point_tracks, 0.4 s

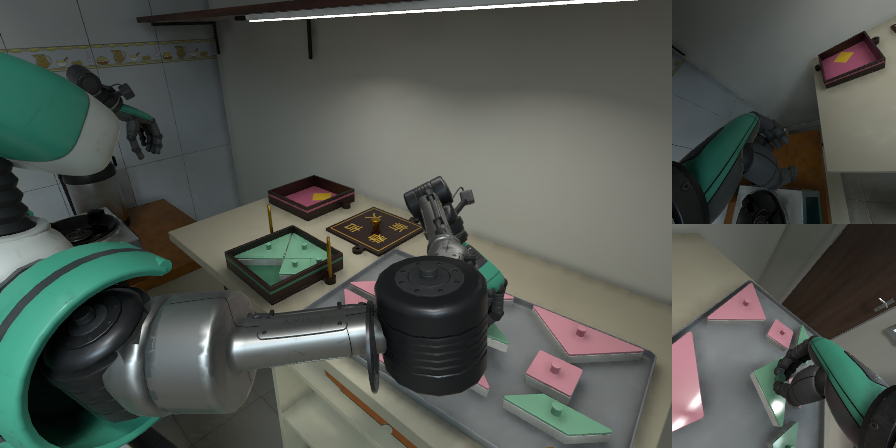R 242 157 671, 3 89 45, 70 30 -64, 6, tips 15 35 124, 24 56 126, 6 56 126, -10 41 59, -22 41 54. L -502 -194 1038, 4 89 46, -39 44 -81, 36, tips 15 -22 125, 21 -72 126, 4 -73 125, -12 -73 122, -27 -75 109. Base. Camera 529, -3 -89 -46
0: (485.0, 254.5, 0.617)
1: (467.9, 310.5, 0.680)
2: (481.9, 317.3, 0.663)
3: (0.015, 0.035, 0.124)
4: (0.024, 0.056, 0.126)
5: (0.006, 0.056, 0.126)
6: (-0.010, 0.041, 0.059)
7: (-0.022, 0.041, 0.054)
10: (134.7, 104.4, 0.983)
11: (138.9, 153.6, 1.015)
12: (155.1, 147.6, 1.060)
13: (0.015, -0.022, 0.125)
14: (0.021, -0.072, 0.126)
15: (0.004, -0.073, 0.125)
16: (-0.012, -0.073, 0.122)
17: (-0.027, -0.075, 0.109)
base: (0.000, 0.000, 0.000)

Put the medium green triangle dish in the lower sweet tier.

0: (444.3, 214.1, 0.634)
1: (432.2, 274.8, 0.690)
2: (443.8, 275.5, 0.687)
3: (0.016, 0.043, 0.122)
4: (0.023, 0.051, 0.125)
5: (0.006, 0.052, 0.124)
6: (-0.011, 0.042, 0.058)
7: (-0.022, 0.042, 0.052)
10: (134.5, 104.5, 0.983)
11: (138.8, 153.7, 1.015)
12: (155.0, 147.7, 1.061)
13: (0.015, -0.022, 0.124)
